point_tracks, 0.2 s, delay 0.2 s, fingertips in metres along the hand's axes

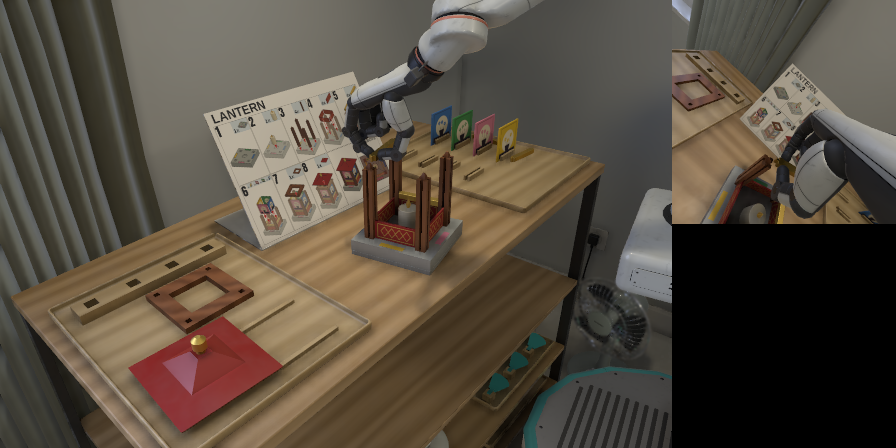R 77 -124 1020, 2 84 55, -81 -30 50, 1, tips 24 50 154, 26 80 156, 10 64 89, -14 61 79, -31 60 73. Base. Camera 585, -6 -87 -49
0: (376.3, 97.0, 0.955)
1: (379.9, 159.2, 1.015)
2: (370.6, 156.5, 1.025)
3 thumb: (0.024, 0.050, 0.154)
4 index: (0.026, 0.080, 0.156)
5 middle: (0.010, 0.064, 0.089)
6 ring: (-0.014, 0.061, 0.079)
7 little: (-0.031, 0.060, 0.073)
base: (0.000, 0.000, 0.000)

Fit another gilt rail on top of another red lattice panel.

0: (376.6, 102.1, 0.960)
1: (379.9, 163.6, 1.020)
2: (371.1, 161.0, 1.030)
3 thumb: (0.026, 0.058, 0.151)
4 index: (0.027, 0.072, 0.153)
6 ring: (-0.015, 0.062, 0.079)
7 little: (-0.030, 0.059, 0.073)
